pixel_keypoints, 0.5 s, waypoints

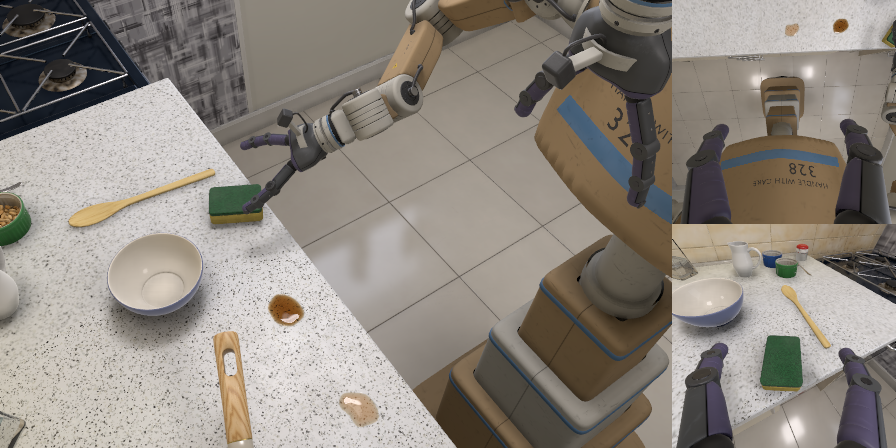R -152 -87 1089, -87 38 32, -12 -78 61, 126, tips 0 -74 146, 0 74 147. L 241 -77 621, -1 62 78, -56 -65 51, 126, tips 0 75 146, 0 -74 147. Camera 1805, 1 -62 -79

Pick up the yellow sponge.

R460416535404493545403422524t500519500i500481500 L784232500688323500798452500
